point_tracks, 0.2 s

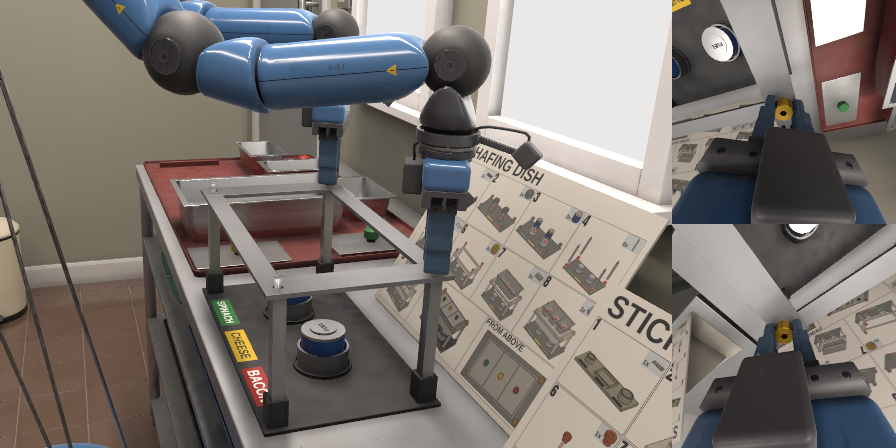R 117 39 820, -4 94 33, 11 -32 94, 26. L -12 -82 1157, -5 94 32, 11 -32 94, 26. Base. Camera 490, 4 -95 -32
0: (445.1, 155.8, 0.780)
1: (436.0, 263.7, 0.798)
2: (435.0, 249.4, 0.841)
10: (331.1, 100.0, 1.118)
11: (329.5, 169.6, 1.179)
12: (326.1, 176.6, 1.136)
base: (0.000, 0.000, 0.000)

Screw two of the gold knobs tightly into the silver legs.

0: (445.7, 157.7, 0.782)
1: (435.9, 267.0, 0.794)
2: (435.5, 249.9, 0.847)
10: (331.3, 101.5, 1.119)
11: (330.3, 170.3, 1.184)
12: (325.5, 178.8, 1.132)
